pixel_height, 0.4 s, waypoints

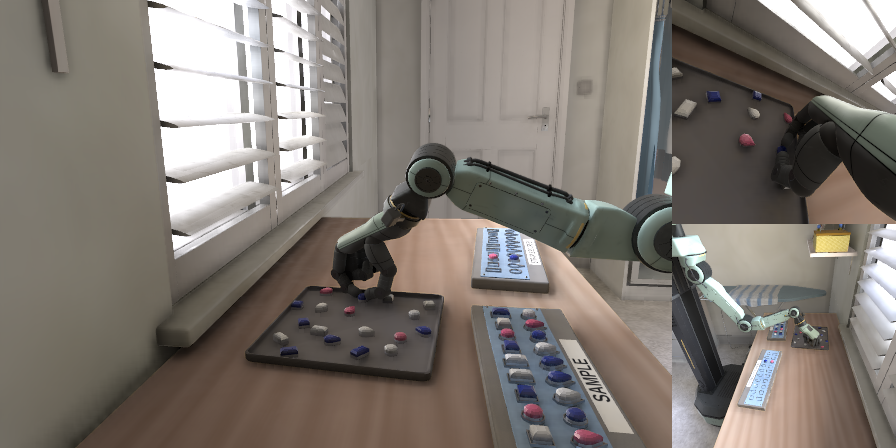R 38 324 826, 0 100 0, -77 0 64, 4, tips 23 38 129, 25 68 131, 8 53 82, -14 49 73. Base. Camera 333, -1 22 97, 100 3 0

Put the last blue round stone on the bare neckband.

R364285030500500500496t501503499i500497499m500500498r500502497
